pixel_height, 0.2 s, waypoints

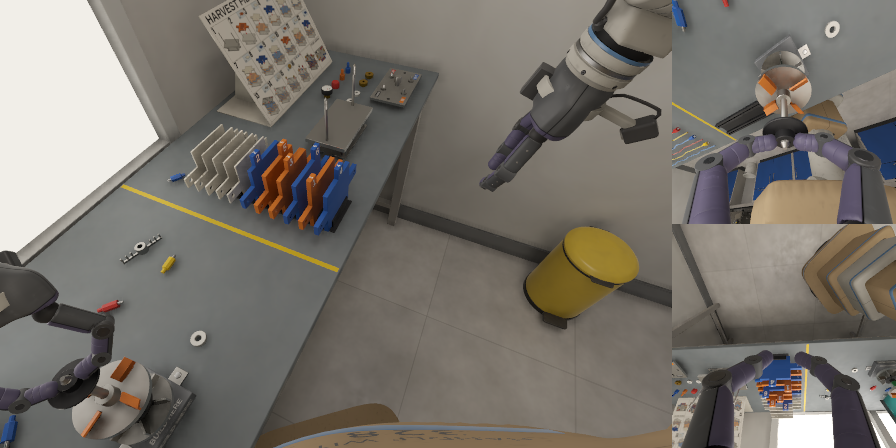R 208 296 320, -22 97 13, -51 0 -86, 24, tips 0 -21 146, 0 20 147. L -275 372 75, 25 90 -35, 81 0 58, 16, tips 0 18 129, 0 -14 130. Base. Head -14 52. Camera 568, 0 79 61, 100 0 0

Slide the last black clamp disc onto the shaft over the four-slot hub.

R493169272500499500499t500499500i500500500 L090392162500501500486t500492496i500516490 E500499
